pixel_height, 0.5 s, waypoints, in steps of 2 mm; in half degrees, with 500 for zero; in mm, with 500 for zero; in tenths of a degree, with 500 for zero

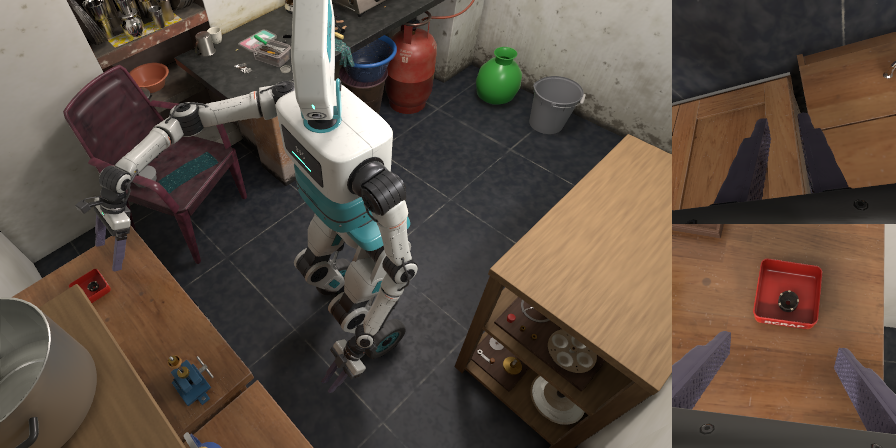R -730 1093 774, -36 88 -32, -66 0 75, 109. L -114 1649 570, -51 79 -34, 56 0 -83, 30. Base. Camera 2040, -4 79 62, 100 5 0

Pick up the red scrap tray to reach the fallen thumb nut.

R108253474500500500500 L328383196500500500500 B527500497
